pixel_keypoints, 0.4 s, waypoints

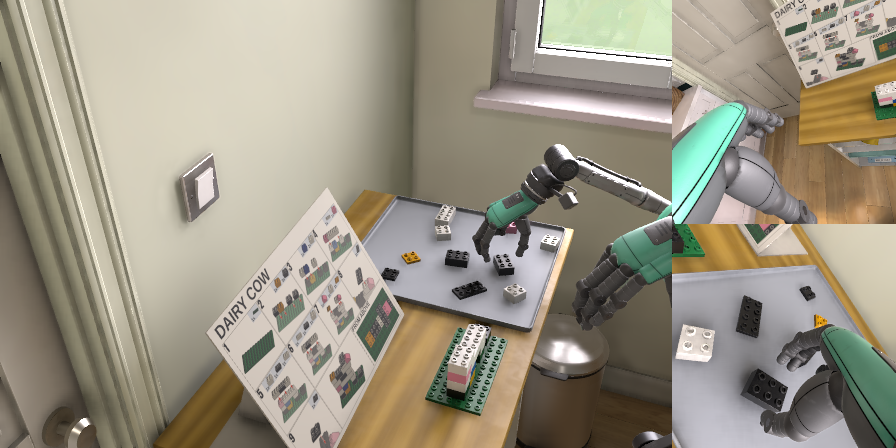R 348 60 1474, 5 84 54, -100 9 -5, 54, tips 15 12 124, 23 82 126, 7 81 125, -10 40 66, -21 39 60. L 355 99 854, 5 84 54, 100 -5 -1, 96, tips 15 12 123, 21 -106 124, 4 -106 125, -13 -107 122, -28 -104 102. Base. Camera 909, -5 -84 -54

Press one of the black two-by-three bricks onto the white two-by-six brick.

R669480507678551506650555507t500507500i500492500m500492500r500500500l500500500 L809496500 B500500500
